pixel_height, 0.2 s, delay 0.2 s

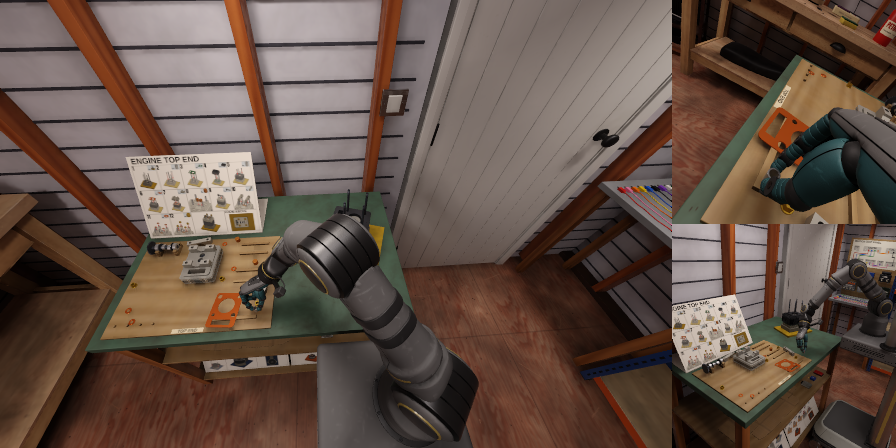R -228 676 268, -1 94 -34, -100 -1 2, 2, tips 13 29 104, 13 49 106, 6 38 54. Base. Camera 743, 0 76 65, 100 0 0

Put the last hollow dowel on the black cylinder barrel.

R282273125500535501498t501507498i501492497m500499500 B500500500
